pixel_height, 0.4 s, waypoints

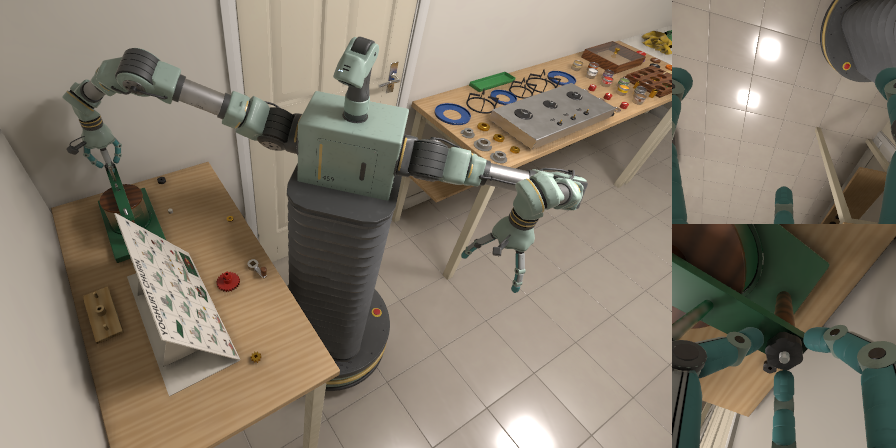R -672 931 1074, 0 100 0, -55 0 83, 37, tips 0 -27 147, 23 13 147, -23 13 146. L 475 826 661, 0 100 -1, -97 0 23, 142, tips 0 82 147, 71 -41 147, -71 -41 147. Base. Camera 1113, 5 73 68, 100 -7 0

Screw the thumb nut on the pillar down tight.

R108163182500500500476t500513496i486492495m512492496 L497260286 B500500500
